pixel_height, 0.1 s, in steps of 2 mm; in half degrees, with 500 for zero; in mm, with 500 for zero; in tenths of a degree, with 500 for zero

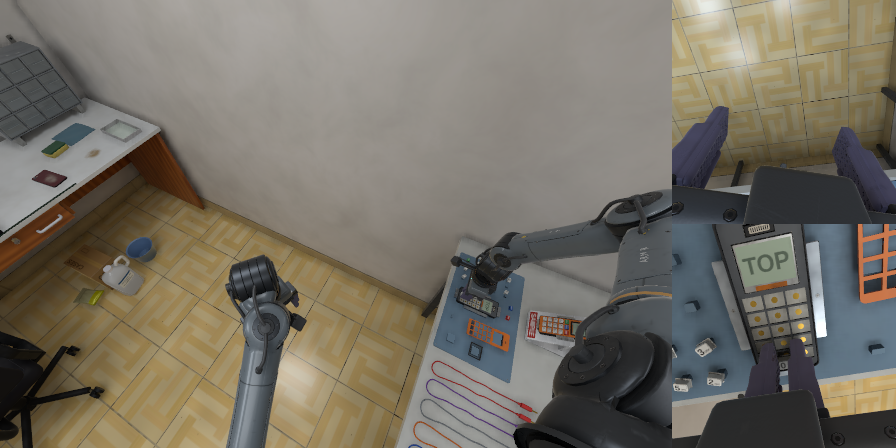R 438 898 348, 0 100 0, -46 0 -89, 12. L -141 655 201, 0 100 0, 74 0 68, 94. Base. Camera 1729, 0 82 58, 100 0 0

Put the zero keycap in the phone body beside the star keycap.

R466293417500500500496 L275315537 B500500500
